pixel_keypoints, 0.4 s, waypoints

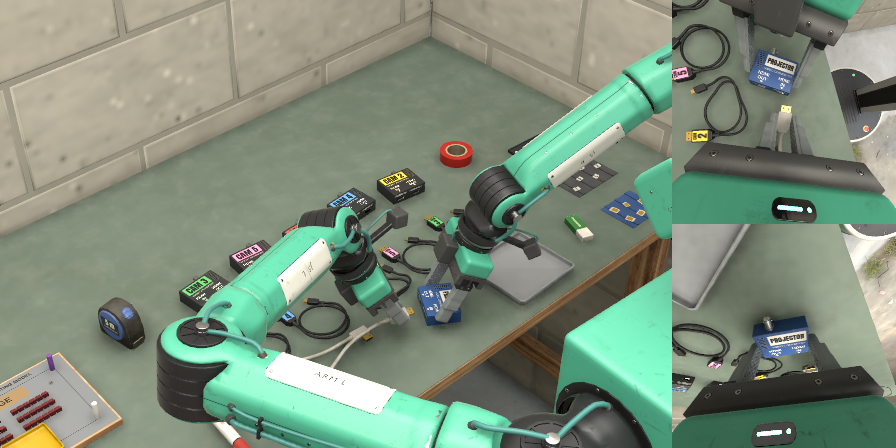R 162 116 1745, -39 75 53, 16 62 -77, 69. L 93 133 1695, 50 58 65, 30 58 -75, 19. Camera 1209, -2 -78 -62

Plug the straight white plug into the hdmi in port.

R635525500595584498606634503 L521560516560635516558623508
